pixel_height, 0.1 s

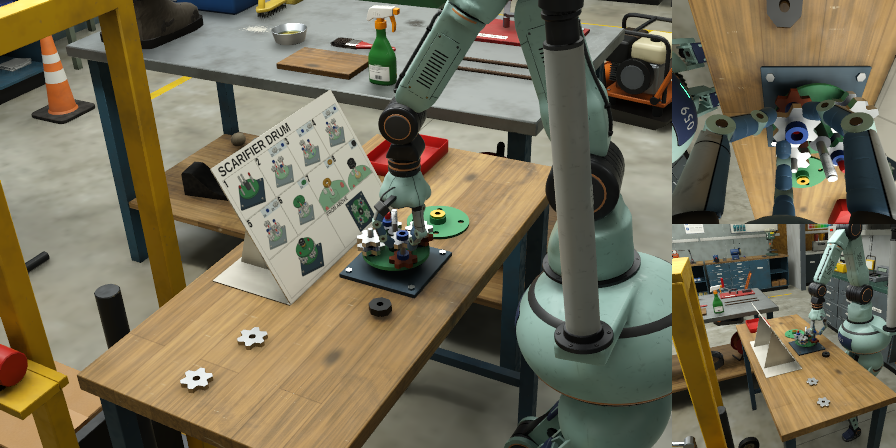R 76 875 1419, 0 100 0, -48 0 88, 34, tips 0 -17 146, 25 15 147, -26 14 146. Base. Camera 975, -3 50 86, 100 7 0

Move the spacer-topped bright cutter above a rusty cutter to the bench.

R405229124500500500485t500516492i476486488m523487489
